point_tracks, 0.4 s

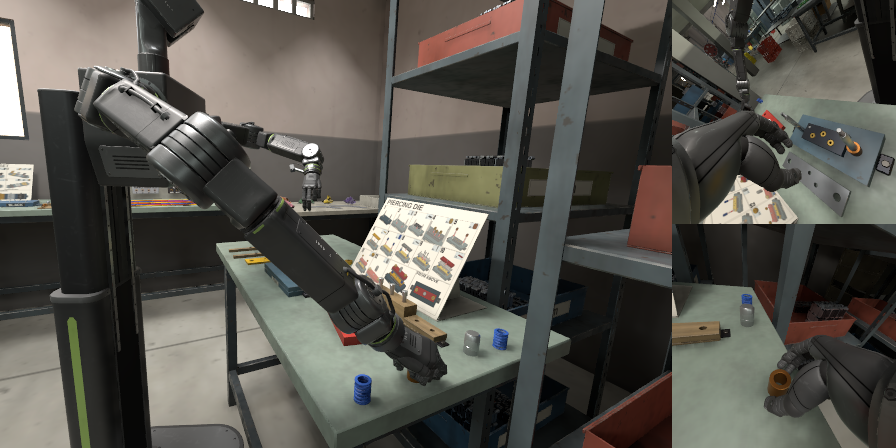R 142 259 577, 8 79 61, 97 8 -24, 39, tips 13 14 105, 20 65 105, 5 65 105, -8 34 55, -18 32 50. L -97 -59 1110, -1 98 18, -1 -18 98, 28, tips 13 -19 104, 21 -59 106, 5 -60 106, -8 -34 56, -18 -33 50. Base. Camera 372, 4 -98 -18
0: (419.0, 327.9, 0.504)
1: (397.5, 364.4, 0.584)
2: (431.1, 370.5, 0.570)
3: (0.013, 0.014, 0.105)
4: (0.020, 0.065, 0.105)
5: (0.005, 0.065, 0.105)
6: (-0.008, 0.034, 0.055)
7: (-0.018, 0.032, 0.050)
10: (306.7, 170.5, 1.089)
11: (307.3, 204.9, 1.134)
12: (306.2, 206.7, 1.086)
13: (0.013, -0.019, 0.104)
14: (0.021, -0.059, 0.106)
15: (0.005, -0.060, 0.106)
16: (-0.008, -0.034, 0.056)
17: (-0.018, -0.033, 0.050)
base: (0.000, 0.000, 0.000)

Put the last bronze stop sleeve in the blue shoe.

0: (419.2, 328.0, 0.503)
1: (401.1, 365.2, 0.582)
2: (427.6, 370.1, 0.571)
3: (0.013, 0.021, 0.105)
4: (0.020, 0.058, 0.105)
5: (0.005, 0.058, 0.105)
10: (306.7, 170.5, 1.089)
11: (307.3, 204.9, 1.134)
12: (306.2, 206.6, 1.086)
13: (0.012, -0.019, 0.104)
16: (-0.008, -0.034, 0.055)
17: (-0.017, -0.033, 0.049)
